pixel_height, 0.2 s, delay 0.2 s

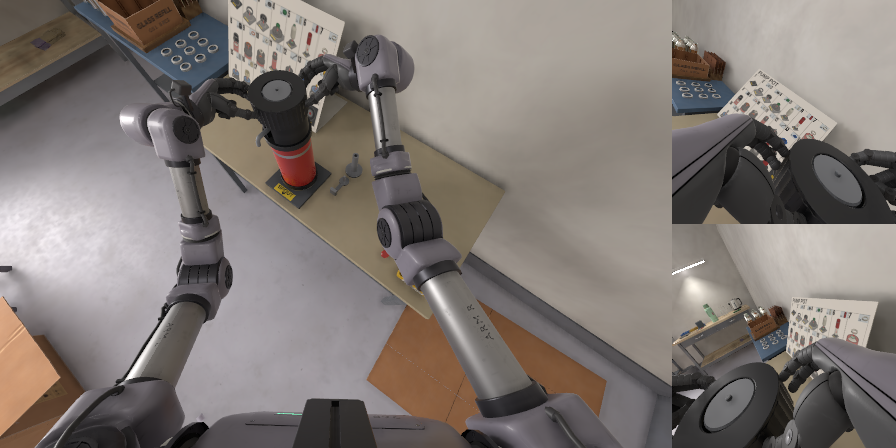R -76 413 510, -82 54 -19, -20 4 98, 60, tips 11 10 124, 24 87 125, 5 82 125, -11 41 61, -27 39 55. L -210 414 470, 81 51 30, 36 -3 -93, 60, tips 12 -9 124, 24 -88 125, 5 -80 125, -12 -41 60, -27 -39 55. Base. Camera 789, 0 94 35, 100 0 0

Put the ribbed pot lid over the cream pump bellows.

R302091373500499501499t504502500i500498500m500502500r500500501l500499502 L252103372500501499498t503500500i500505500m500497500r500501501l500501501 B500500500
